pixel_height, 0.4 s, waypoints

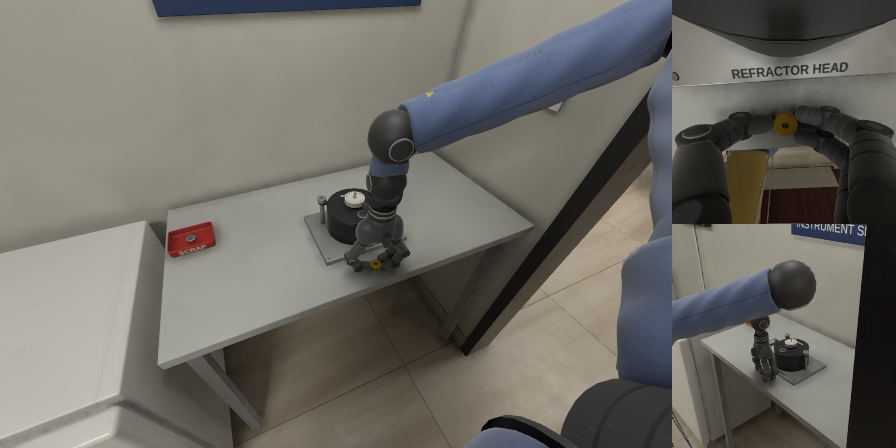R 100 563 446, 1 100 0, 96 -1 27, 24, tips 0 -24 159, 15 22 160, -15 23 160. Base. Head -13 43. Camera 569, 0 68 73, 100 0 0

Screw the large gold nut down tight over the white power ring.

R374265006500500500496t500501499i500494499m500497499 B500500500
